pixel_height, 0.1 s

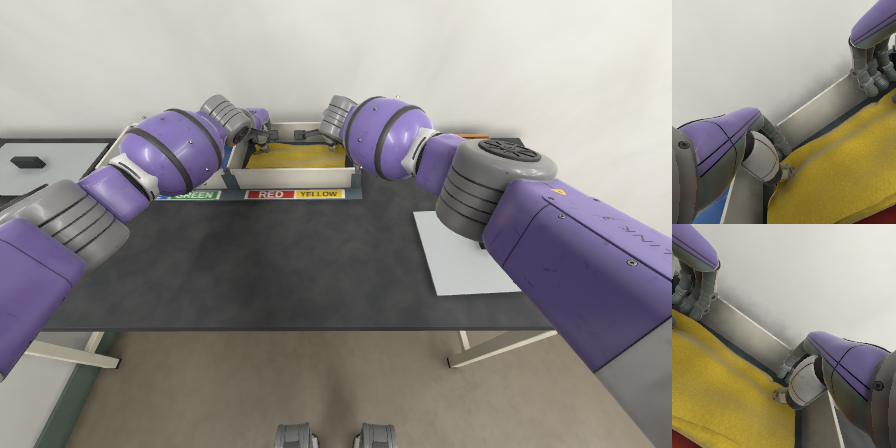R -12 437 581, -1 97 26, -5 -26 96, 15, tips 15 32 124, 21 62 125, 4 62 125, -13 62 122. L -184 436 579, 1 97 26, -2 26 -97, 15, tips 15 -32 125, 21 -62 125, 4 -62 125, -13 -62 122. Base. Head 0 54. Camera 470, 0 81 58, 100 0 0

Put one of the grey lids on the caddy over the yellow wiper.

R331141036t500500500i500500500m500500500r500500500 L266142036t500500500i500500500m500500500r500501500 B500500500
